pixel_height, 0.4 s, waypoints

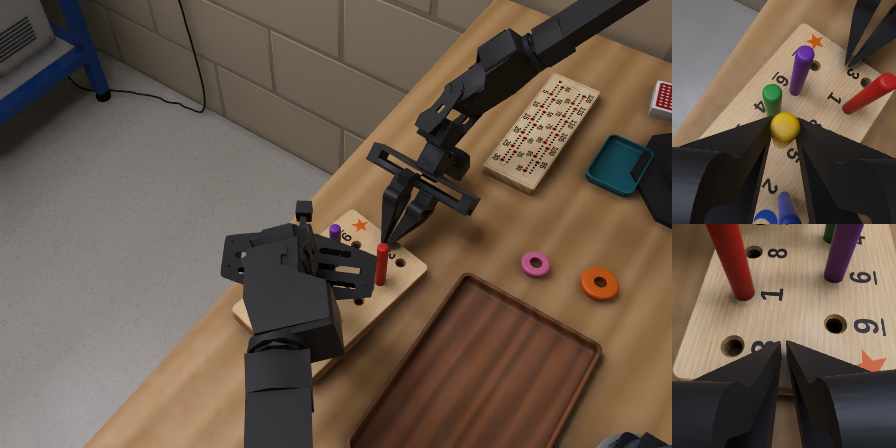R 64 741 514, -45 69 -57, -80 -3 60, 3. L -31 647 420, 10 82 56, 99 0 -17, 13. Camera 771, -1 81 59, 100 1 0

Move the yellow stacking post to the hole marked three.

R388238030500500500501 L358231122500511500490
